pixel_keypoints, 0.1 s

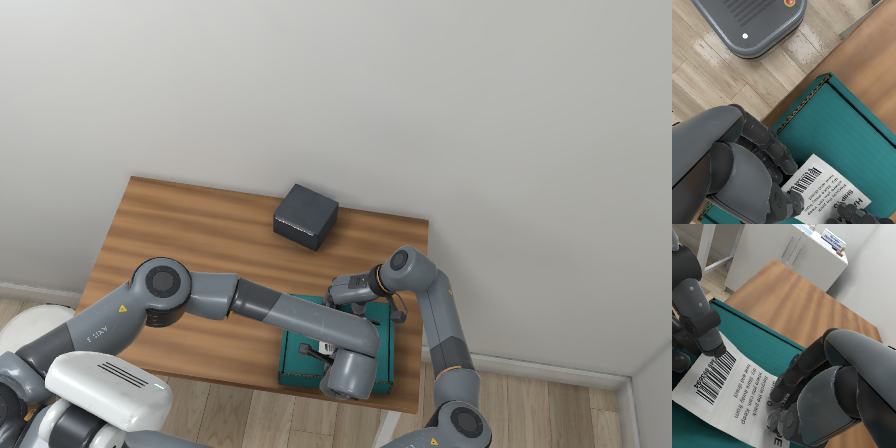R 12 199 1399, -13 65 75, -97 -23 3, 6, tips 16 36 123, 24 58 124, 6 57 125, -14 58 121. L 3 263 1326, 10 -40 91, 26 -87 -41, 17, tips 17 -30 124, 25 -63 125, 6 -63 124, -14 -63 121. Base. Camera 1323, 8 -59 -81

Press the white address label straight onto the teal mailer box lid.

R513591502511642501498637501t500500500i500500500m500503502r500500500 L494754498503685497498710499t500500500i500500500m500500500r500500500 B500500500
